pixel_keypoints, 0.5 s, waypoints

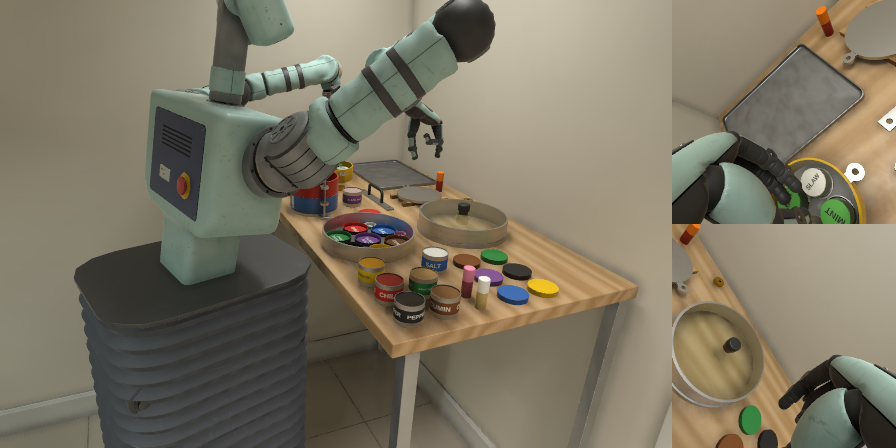R 196 -153 1100, 4 98 19, 92 -11 37, 28, tips 12 11 105, 12 67 105, 6 36 62. L 1 -279 1600, -33 93 19, -80 -16 -58, 12, tips 13 -27 104, 20 -52 105, 5 -52 106. Base. Camera 503, 3 -92 -38

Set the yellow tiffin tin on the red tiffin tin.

R586333511576418510597415512t500499500i500499500m500500500 L511328507496381509501384506t500500500i500500500m500500500 B500500500
